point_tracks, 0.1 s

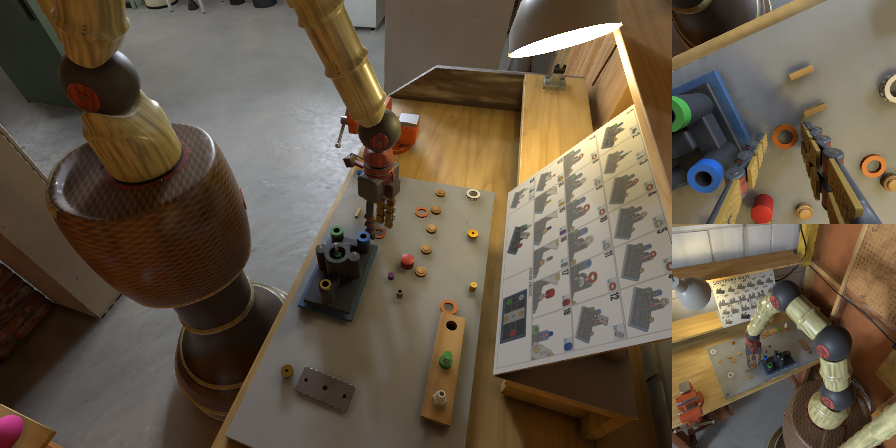R 104 3 917, 8 67 74, 64 -60 48, 44. Base. Camera 1522, -8 -67 -74
0: (377.5, 188.8, 0.828)
1: (369.4, 232.2, 0.902)
2: (384.3, 216.7, 0.932)
base: (0.000, 0.000, 0.000)

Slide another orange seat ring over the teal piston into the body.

0: (378.0, 193.1, 0.837)
1: (370.1, 235.8, 0.911)
2: (384.9, 220.3, 0.942)
